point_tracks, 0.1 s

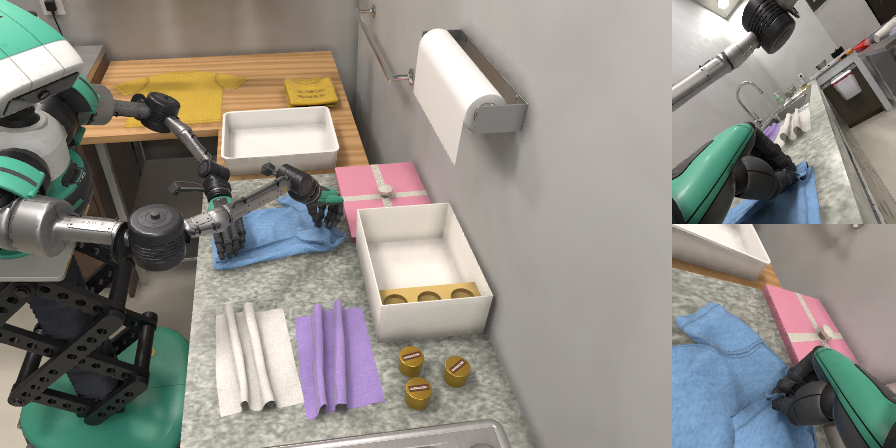R -39 -7 1354, 0 76 64, 62 -50 60, 0, tips 15 40 125, 21 51 126, 4 47 125, -12 47 122, -28 49 109. L -266 70 1262, 16 98 10, -26 -6 96, 0, tips 15 -42 124, 22 -52 126, 4 -49 126, -12 -47 122, -27 -49 109. Base. Camera 890, 0 -77 -64
0: (319.0, 181.9, 1.276)
1: (317.3, 222.2, 1.348)
2: (322.3, 218.2, 1.360)
3: (0.015, 0.040, 0.125)
4: (0.021, 0.051, 0.126)
5: (0.004, 0.047, 0.125)
6: (-0.012, 0.047, 0.122)
7: (-0.028, 0.049, 0.109)
10: (214.0, 202.5, 1.250)
11: (222.9, 251.8, 1.272)
12: (223.4, 252.8, 1.252)
13: (0.015, -0.042, 0.124)
14: (0.022, -0.052, 0.126)
15: (0.004, -0.049, 0.126)
16: (-0.012, -0.047, 0.122)
17: (-0.027, -0.049, 0.109)
base: (0.000, 0.000, 0.000)

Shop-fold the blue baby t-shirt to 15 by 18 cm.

0: (319.2, 182.0, 1.280)
1: (317.5, 222.2, 1.351)
2: (322.5, 218.2, 1.363)
3: (0.022, 0.085, 0.096)
4: (0.018, 0.024, 0.111)
5: (0.006, 0.035, 0.117)
6: (-0.012, 0.048, 0.122)
7: (-0.027, 0.049, 0.109)
10: (214.0, 201.5, 1.257)
11: (222.8, 250.5, 1.279)
12: (223.2, 251.5, 1.259)
13: (0.022, -0.085, 0.096)
14: (0.018, -0.023, 0.111)
15: (0.005, -0.035, 0.118)
17: (-0.027, -0.050, 0.109)
